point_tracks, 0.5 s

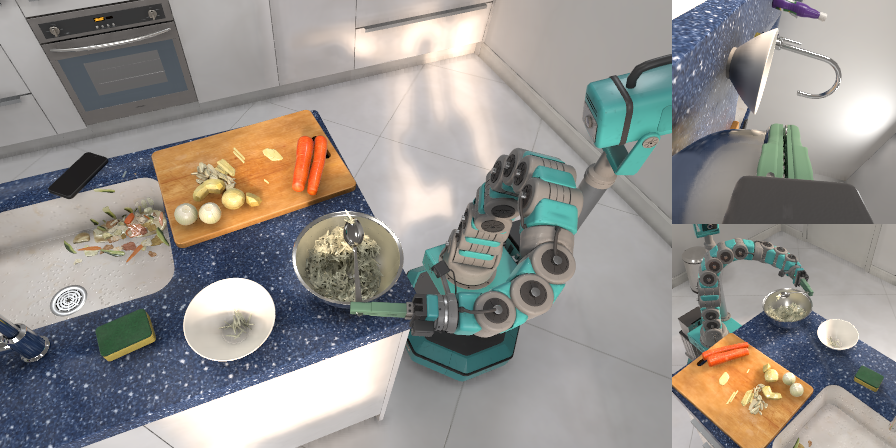R 37 150 800, -100 -4 4, -1 -45 -89, 1. Camera 1695, 0 -61 -79
0: (423.4, 310.5, 0.795)
1: (355.7, 308.8, 0.809)
2: (356.0, 305.4, 0.790)

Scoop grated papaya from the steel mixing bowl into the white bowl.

0: (423.3, 310.5, 0.795)
1: (355.7, 308.6, 0.809)
2: (356.0, 305.5, 0.791)
